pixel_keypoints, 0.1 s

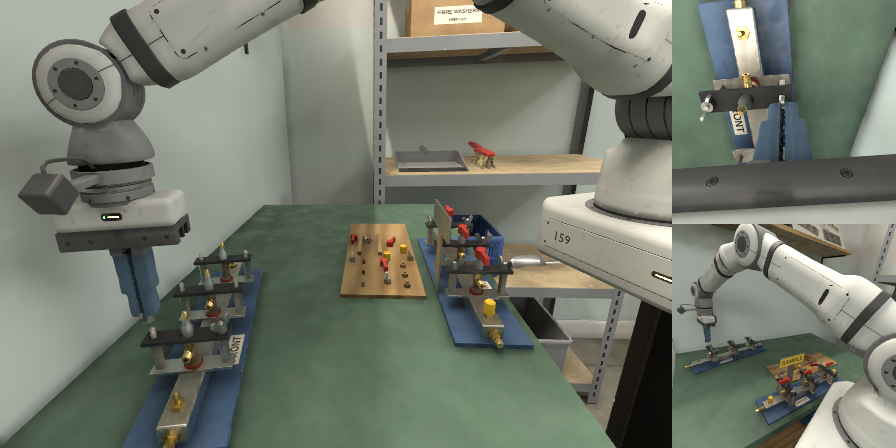R -213 88 390, 3 95 31, -99 7 -10, 2. Base. Camera 320, -3 -95 -31

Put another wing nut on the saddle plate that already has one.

R287461502318617501302618502 B500500500
